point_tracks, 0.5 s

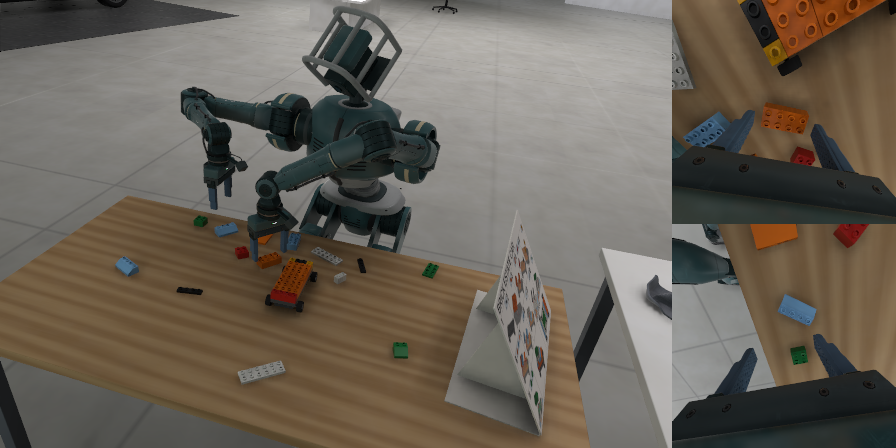R -349 -76 1533, -7 86 50, -28 47 -84, 79. L -185 78 1406, -7 86 51, -81 25 -53, 79. Base. Camera 828, 7 -86 -50
0: (218.4, 161.6, 1.473)
1: (227.7, 191.2, 1.575)
2: (212.2, 205.2, 1.492)
10: (268.7, 213.8, 1.345)
11: (252.5, 256.1, 1.380)
12: (283.9, 246.3, 1.432)
base: (0.000, 0.000, 0.000)

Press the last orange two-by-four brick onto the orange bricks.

0: (218.4, 161.7, 1.473)
1: (227.7, 191.3, 1.575)
2: (212.3, 205.3, 1.492)
10: (268.4, 220.3, 1.355)
11: (259.2, 260.0, 1.401)
12: (277.1, 254.2, 1.431)
